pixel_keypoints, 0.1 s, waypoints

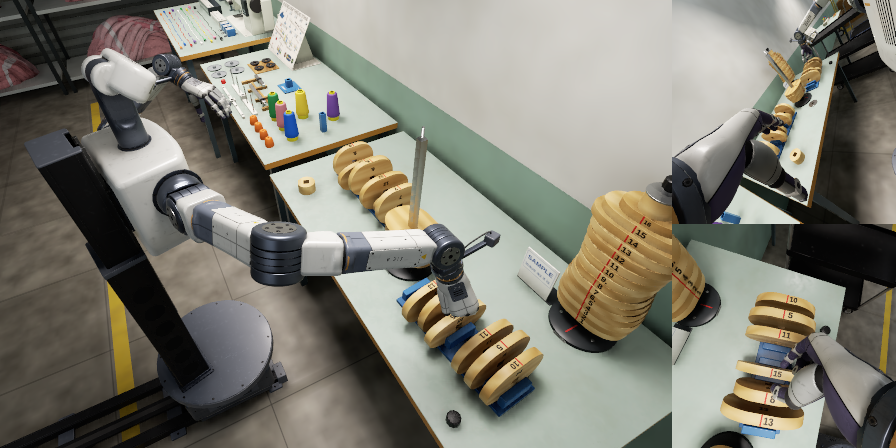R 296 174 954, 21 21 95, 33 91 -27, 16, tips 15 25 124, 15 69 125, 6 43 74, -10 40 66, -21 39 60. L -420 -365 1382, 35 78 51, -80 -4 60, 96, tips 15 12 123, 21 -106 124, 4 -106 125, -13 -107 122, -28 -104 102. Base. Camera 998, -6 -72 -69

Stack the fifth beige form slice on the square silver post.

R654620459643628459650646455t500500500i499500500m500500498r500500500l501500500 L358290500367343500387336501 B500500500
